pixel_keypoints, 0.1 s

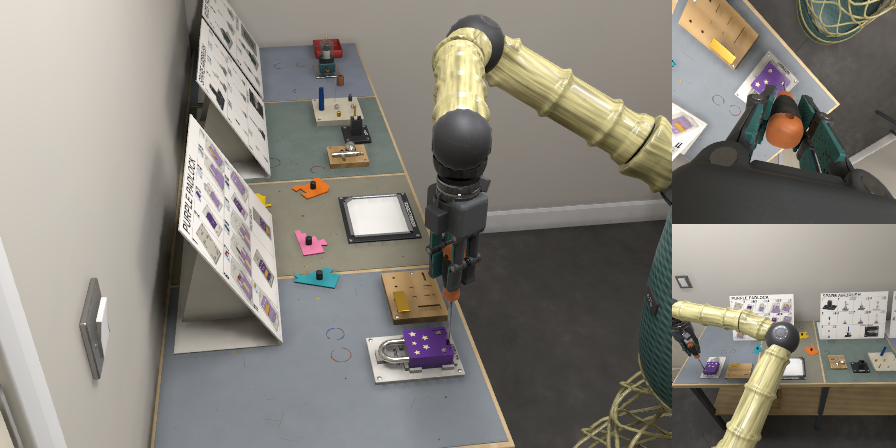R 183 72 1181, 3 83 56, 55 45 -70, 31. Base. Camera 930, -1 -83 -56

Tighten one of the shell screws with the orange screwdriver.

R619470500606556497623576503 B500500500
